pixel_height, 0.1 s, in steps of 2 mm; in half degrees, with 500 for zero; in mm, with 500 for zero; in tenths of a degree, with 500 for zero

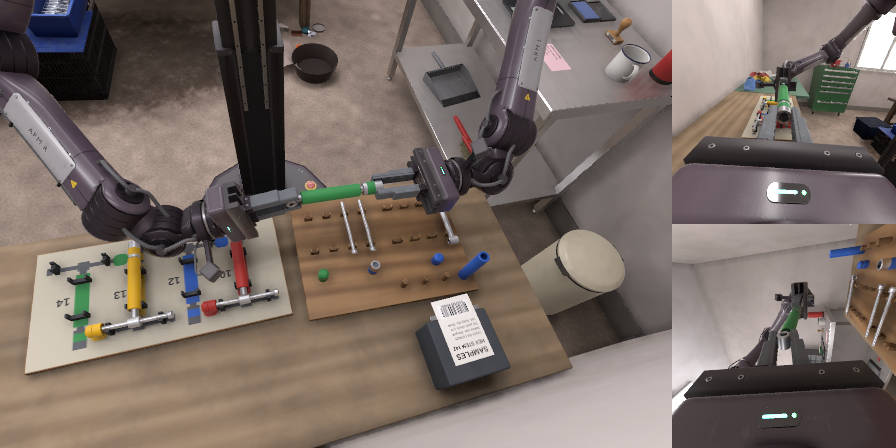R -15 513 322, 95 -20 23, 19 98 5, 17. L 134 514 359, -97 -2 -23, -23 0 97, 19. Base. Camera 1522, 10 87 48, 99 -11 0

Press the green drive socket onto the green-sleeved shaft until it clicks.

R292197506500500498483 L385184505500500499481 B500500500
